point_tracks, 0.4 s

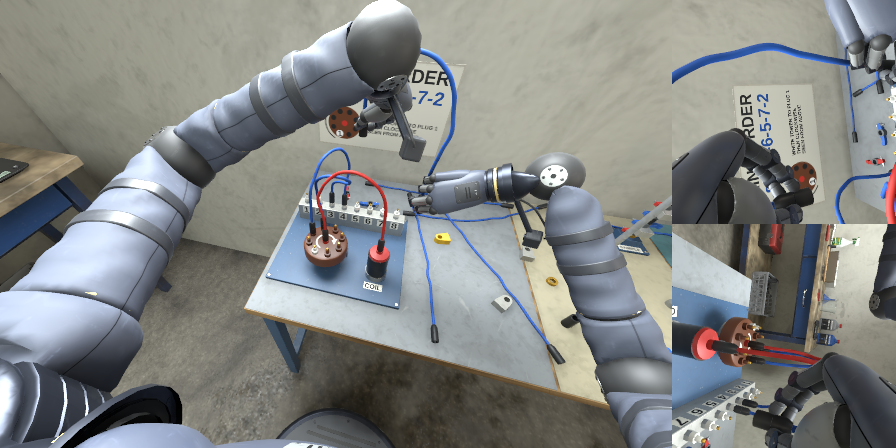R 188 -52 561, -27 -11 96, -94 27 -23, 10, tips 15 33 124, 24 59 125, 7 58 126, -10 42 56, -22 42 51. L 57 -188 476, -42 6 90, -83 38 -41, 10, tips 15 -33 125, 24 -58 126, 6 -59 125, -10 -43 56, -22 -42 51. Base. Camera 638, 0 -67 -74
0: (461.5, 200.9, 0.446)
1: (426.9, 197.5, 0.564)
2: (415.0, 201.0, 0.558)
3: (0.015, 0.033, 0.124)
4: (0.024, 0.059, 0.125)
5: (0.007, 0.058, 0.126)
6: (-0.010, 0.042, 0.056)
7: (-0.022, 0.042, 0.051)
10: (409.8, 86.4, 0.368)
11: (359.2, 123.5, 0.470)
12: (371.7, 120.0, 0.482)
13: (0.015, -0.033, 0.125)
14: (0.024, -0.058, 0.126)
15: (0.006, -0.059, 0.125)
16: (-0.010, -0.043, 0.056)
17: (-0.022, -0.042, 0.051)
base: (0.000, 0.000, 0.000)

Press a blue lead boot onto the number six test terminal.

0: (441.1, 202.7, 0.529)
1: (414.4, 199.0, 0.646)
2: (407.3, 200.8, 0.642)
3: (0.016, 0.050, 0.118)
4: (0.022, 0.050, 0.122)
5: (0.006, 0.048, 0.121)
7: (-0.021, 0.042, 0.051)
10: (413.2, 141.3, 0.429)
11: (367.1, 162.9, 0.530)
12: (374.0, 159.7, 0.539)
13: (0.017, -0.052, 0.118)
14: (0.022, -0.048, 0.123)
15: (0.005, -0.051, 0.121)
17: (-0.021, -0.041, 0.051)
